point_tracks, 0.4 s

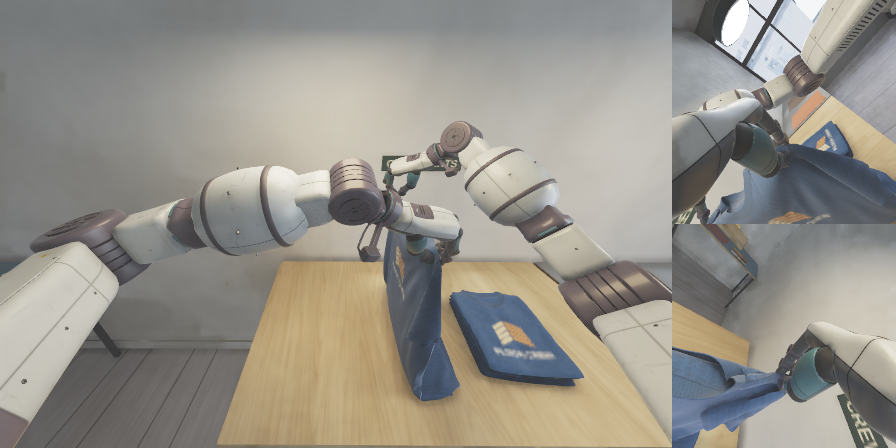R 210 -106 780, -4 64 77, -92 -33 22, 0, tips 21 53 151, 31 68 155, 6 67 152. L 208 72 482, 32 63 71, -95 27 18, 0, tips 22 -53 151, 30 -71 155, 5 -66 153. Base. Head 0 28. Camera 770, 0 -88 -47
0: (405.1, 163.7, 0.688)
1: (398.0, 193.5, 0.778)
2: (392.4, 191.8, 0.782)
3: (0.021, 0.053, 0.151)
4: (0.031, 0.068, 0.155)
5: (0.006, 0.067, 0.152)
10: (431.1, 221.1, 0.397)
11: (426.9, 257.5, 0.484)
12: (436.4, 255.2, 0.481)
13: (0.022, -0.053, 0.151)
14: (0.030, -0.071, 0.155)
15: (0.005, -0.066, 0.153)
base: (0.000, 0.000, 0.000)
head: (0.000, 0.490)

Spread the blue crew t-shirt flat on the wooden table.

0: (388.4, 179.2, 0.710)
1: (383.8, 206.5, 0.800)
2: (378.4, 204.8, 0.805)
3: (0.024, 0.071, 0.143)
4: (0.029, 0.051, 0.147)
5: (0.007, 0.064, 0.151)
10: (399.8, 242.5, 0.422)
11: (403.6, 274.5, 0.507)
12: (412.4, 272.2, 0.503)
13: (0.024, -0.071, 0.144)
14: (0.029, -0.053, 0.147)
15: (0.006, -0.062, 0.151)
head: (0.000, 0.489)
